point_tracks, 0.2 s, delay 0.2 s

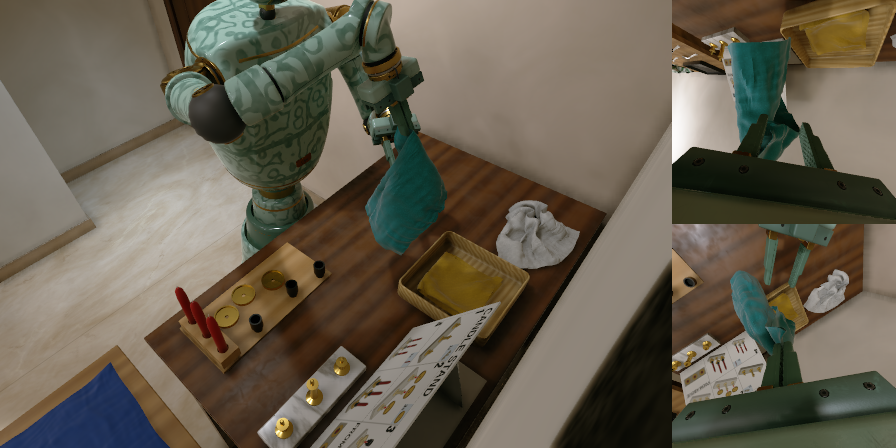R 138 -189 826, 40 68 61, 78 -60 16, 2. L 161 -142 986, 20 91 -36, 98 -16 13, 44. Base. Camera 897, -2 -69 -72
0: (385.1, 71.5, 0.753)
1: (401.0, 129.8, 0.825)
2: (409.4, 123.5, 0.828)
10: (391.0, 120.4, 1.029)
11: (416.9, 160.4, 0.990)
12: (390.6, 164.4, 0.981)
base: (0.000, 0.000, 0.000)

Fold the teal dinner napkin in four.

0: (385.0, 71.5, 0.753)
1: (400.8, 129.9, 0.824)
2: (409.6, 123.3, 0.828)
10: (394.3, 119.5, 0.997)
11: (424.9, 158.3, 0.955)
12: (398.4, 163.7, 0.944)
